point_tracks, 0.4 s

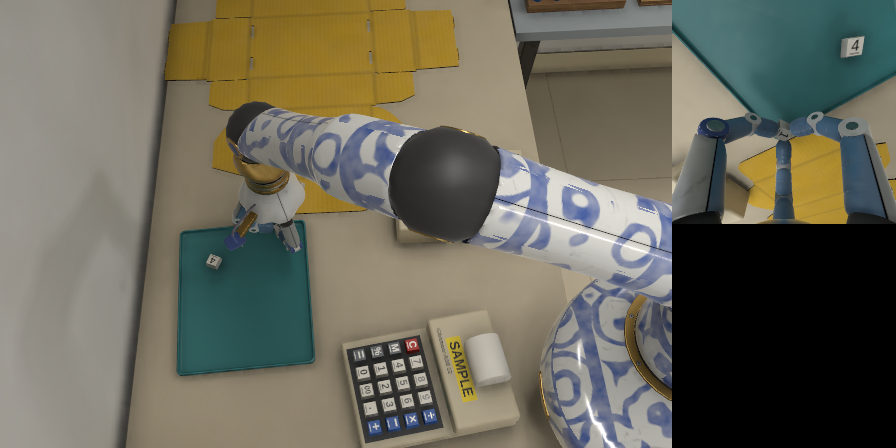R -86 8 1055, 4 47 88, -50 -76 42, 17, tips 0 -16 132, 14 8 133, -15 8 133. Base. Camera 974, -4 -47 -88
0: (269.3, 187.6, 0.949)
1: (284.4, 237.3, 1.048)
2: (273.2, 219.1, 1.063)
3: (0.000, -0.016, 0.132)
4: (0.014, 0.008, 0.133)
5: (-0.015, 0.008, 0.133)
base: (0.000, 0.000, 0.000)

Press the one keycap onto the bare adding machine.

0: (333.4, 155.7, 0.904)
1: (342.4, 206.2, 1.005)
2: (331.7, 197.3, 1.013)
3: (0.000, -0.012, 0.130)
4: (0.009, 0.005, 0.129)
5: (-0.009, 0.006, 0.129)
